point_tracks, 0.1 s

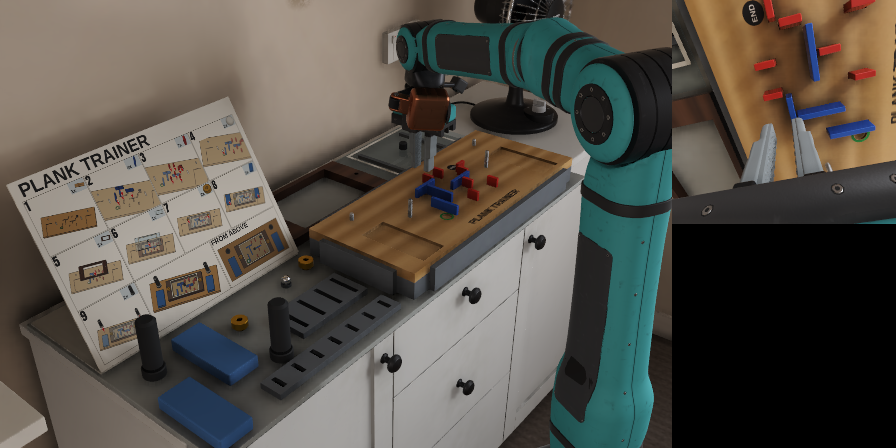R 161 -115 1520, 3 86 50, 76 31 -58, 18. Camera 792, -3 -86 -50
0: (422.8, 100.9, 1.460)
1: (413.0, 158.5, 1.531)
2: (429.8, 163.9, 1.509)

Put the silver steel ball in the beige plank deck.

0: (398.1, 112.8, 1.423)
1: (387.1, 170.6, 1.497)
2: (408.3, 177.8, 1.469)
